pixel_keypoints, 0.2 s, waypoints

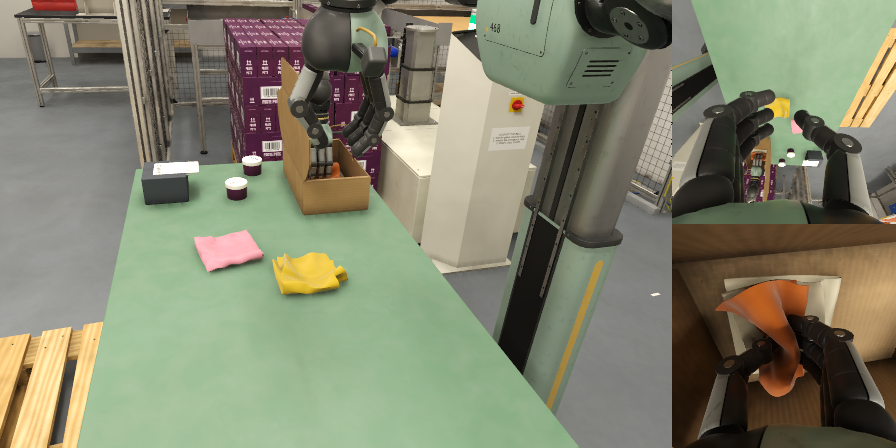R -51 -150 1435, -1 93 36, 25 35 -90, 6, tips 0 -11 144, 23 10 147, 0 12 147, -23 12 147. L 3 -106 587, -6 80 59, -97 9 -22, 23, tips 0 21 145, 23 -19 147, 0 -19 146, -23 -19 146. Base. Camera 587, 4 -88 -48

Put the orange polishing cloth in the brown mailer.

R482363496481420503484427493t500488501i500512500m500510500r500511500 L508212500482368499520365501t500500500i500500500m500500500r500500500 B500500500
